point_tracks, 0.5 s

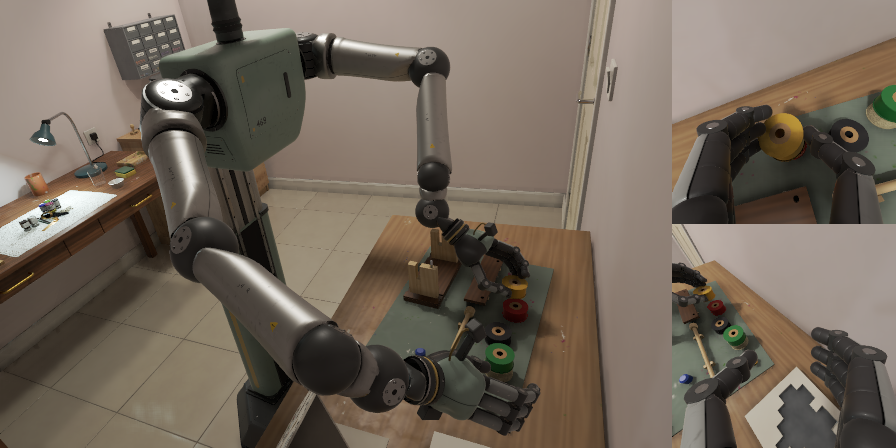R 241 234 654, 83 22 52, 42 36 -83, 62, tips 0 -41 145, 23 39 147, 0 39 146, -23 39 146. L 389 127 988, 72 67 -17, -67 61 -41, 40, tips 0 30 144, 23 -22 145, 0 -29 147, -23 -31 147. Base. Camera 762, -15 -85 -51
0: (442.1, 380.3, 0.592)
1: (480.5, 365.7, 0.689)
2: (521.7, 402.7, 0.620)
3: (0.000, -0.041, 0.145)
4: (0.023, 0.039, 0.147)
5: (0.000, 0.039, 0.146)
6: (-0.023, 0.039, 0.146)
10: (469.2, 243.7, 1.009)
11: (504.2, 289.8, 0.976)
12: (518.1, 271.6, 1.001)
13: (0.000, 0.030, 0.144)
14: (0.023, -0.022, 0.145)
15: (0.000, -0.029, 0.147)
16: (-0.023, -0.031, 0.147)
base: (0.000, 0.000, 0.000)

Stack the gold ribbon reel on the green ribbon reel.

0: (444.1, 394.2, 0.574)
1: (481.4, 376.1, 0.672)
2: (524.8, 415.5, 0.605)
4: (0.023, 0.039, 0.146)
10: (460.2, 253.2, 0.964)
11: (491.9, 303.8, 0.924)
12: (507.5, 290.8, 0.935)
13: (0.000, 0.019, 0.141)
15: (0.000, -0.022, 0.145)
16: (-0.023, -0.021, 0.144)
